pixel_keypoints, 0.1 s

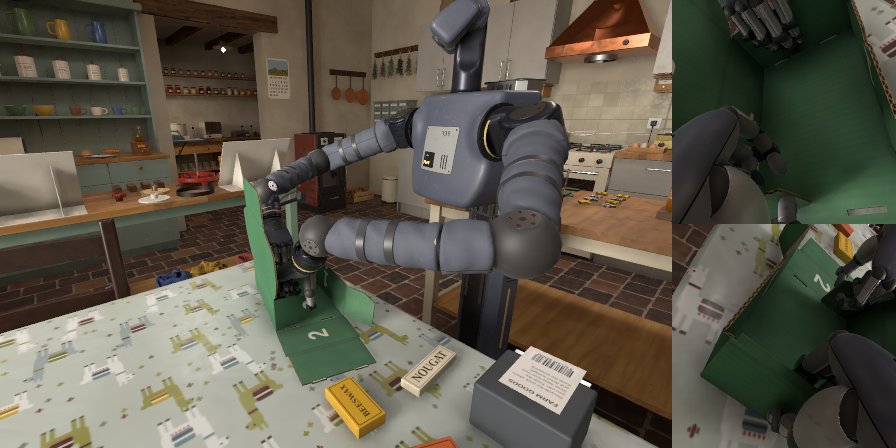R -141 118 939, 2 95 31, 43 27 -86, 3, tips 15 40 122, 17 59 124, 4 59 125, -12 59 120, -28 58 109. L -78 178 745, 5 94 33, 67 22 -71, 12, tips 15 -26 108, 18 -60 108, 7 -45 63, -10 -42 56, -22 -41 52. Base. Camera 433, -1 -95 -30

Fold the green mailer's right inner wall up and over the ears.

R446502499447562495449564503t505533481i502480491m500492497r500498499l501499500 L459547500469625497459616504t502506499i499495500m499502508r500501510l501500504 B500500500
